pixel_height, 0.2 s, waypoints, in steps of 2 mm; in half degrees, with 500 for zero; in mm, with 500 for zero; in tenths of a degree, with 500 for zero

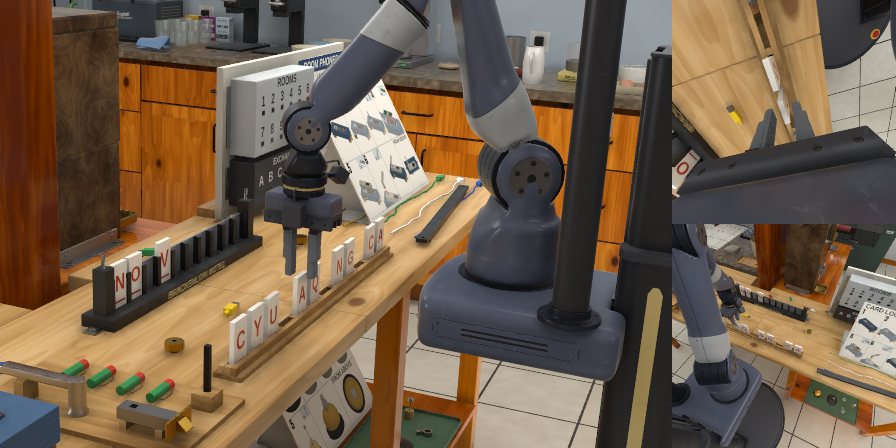R -31 500 1472, 0 100 0, 92 0 -38, 26. Base. Camera 1389, 1 28 96, 100 -5 0

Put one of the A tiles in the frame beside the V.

R300276438500500501500 B500500500
